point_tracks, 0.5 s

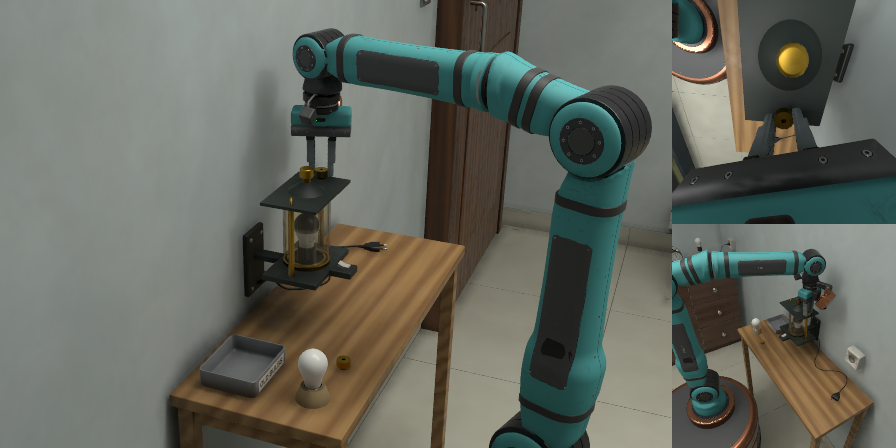R -28 -105 1756, -1 91 41, -100 -3 5, 24. Camera 1662, 1 -91 -41
0: (320.5, 108.0, 1.707)
1: (331.9, 168.6, 1.755)
2: (308.8, 167.9, 1.757)

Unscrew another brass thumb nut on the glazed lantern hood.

0: (321.0, 108.3, 1.706)
1: (322.7, 166.8, 1.764)
2: (318.8, 170.3, 1.747)
